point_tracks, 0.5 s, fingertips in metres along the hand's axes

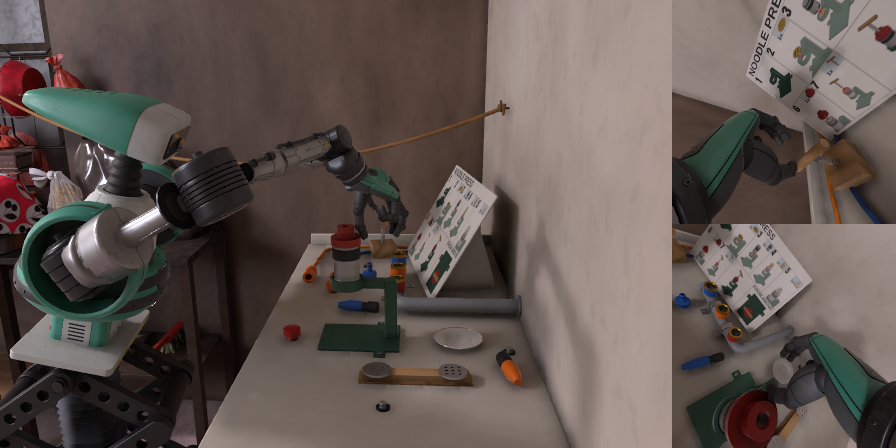R 86 17 1259, 3 96 27, 91 -14 39, 51, tips 22 21 124, 24 88 125, 6 88 125, -10 40 66, -21 39 59. L 138 -60 1800, 20 72 67, -96 29 -2, 33, tips 15 -23 124, 24 -71 125, 6 -71 125, -10 -40 66, -22 -39 60. Base. Camera 1368, -3 -96 -27
0: (375.5, 174.0, 1.227)
1: (360.9, 233.6, 1.245)
2: (391.3, 228.6, 1.273)
3 thumb: (0.022, 0.021, 0.124)
4 index: (0.024, 0.088, 0.125)
5 middle: (0.006, 0.088, 0.125)
6 ring: (-0.010, 0.040, 0.066)
7 little: (-0.021, 0.039, 0.059)
10: (375.2, 171.4, 1.720)
11: (373.1, 205.4, 1.799)
12: (390.3, 200.2, 1.800)
13 thumb: (0.015, -0.023, 0.124)
14 index: (0.024, -0.071, 0.125)
15 middle: (0.006, -0.071, 0.125)
16 ring: (-0.010, -0.040, 0.066)
17 little: (-0.022, -0.039, 0.060)
base: (0.000, 0.000, 0.000)

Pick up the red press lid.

0: (344.5, 178.4, 1.208)
1: (331.0, 239.4, 1.223)
2: (361.1, 232.9, 1.259)
3 thumb: (0.014, 0.013, 0.124)
4 index: (0.024, 0.080, 0.125)
5 middle: (0.006, 0.080, 0.125)
7 little: (-0.021, 0.040, 0.059)
10: (374.8, 170.7, 1.717)
11: (372.8, 204.7, 1.797)
12: (390.0, 199.4, 1.798)
13 thumb: (0.015, -0.022, 0.125)
15 middle: (0.006, -0.071, 0.126)
base: (0.000, -0.001, -0.001)
